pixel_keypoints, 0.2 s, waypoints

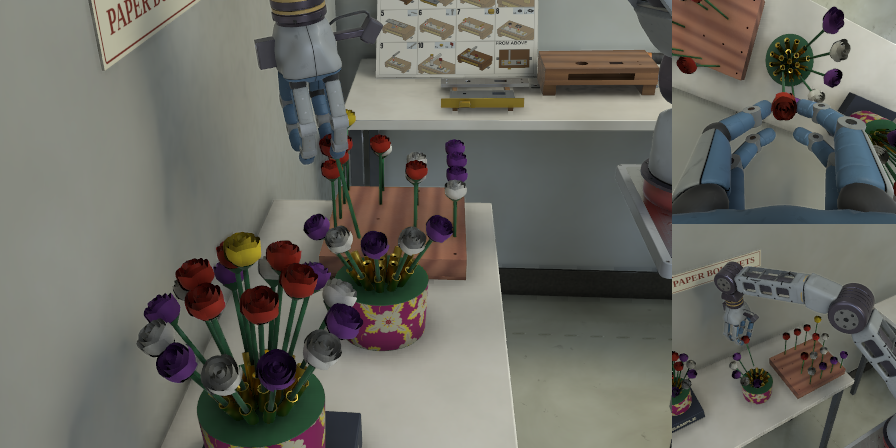R -23 -96 902, 11 85 52, 28 47 -84, 25, tips 19 -20 147, 18 21 147, -18 19 146, -18 -19 146. Camera 575, -5 -88 -47

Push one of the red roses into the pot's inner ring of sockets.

R470255496480391494489411498t500502500i500498500m500501500r500499500
